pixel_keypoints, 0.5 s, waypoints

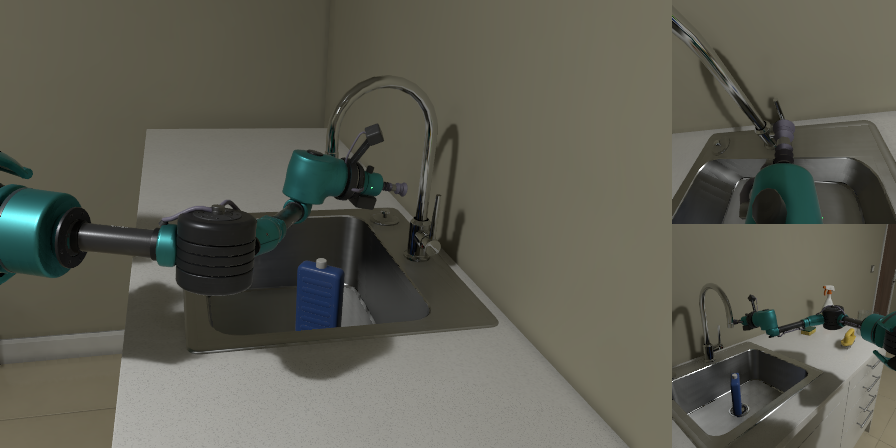R 117 -60 1076, 87 12 49, 40 43 -81, 40. Camera 1444, 6 -92 -38

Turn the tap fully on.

R515455508568447502585465500
